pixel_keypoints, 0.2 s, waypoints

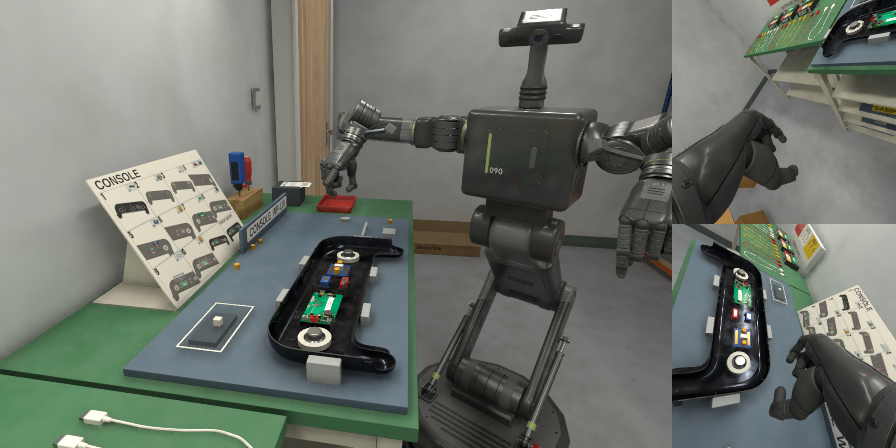R 14 -74 1028, -1 95 32, -68 23 -70, 25, tips 16 20 106, 17 75 108, 6 43 74, -10 40 66, -22 39 59. L 465 64 634, -1 95 32, 67 -24 70, 25, tips 15 -19 124, 15 -74 125, 7 -44 74, -10 -40 66, -21 -39 60. Base. Camera 428, 1 -95 -32

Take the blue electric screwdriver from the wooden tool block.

R505387500513453507495460493t502485515i501518516m499512532r499503525l501499516 L805450500788551503784566497t500500500i499499500m500500500r500500500l500500500 B500500500
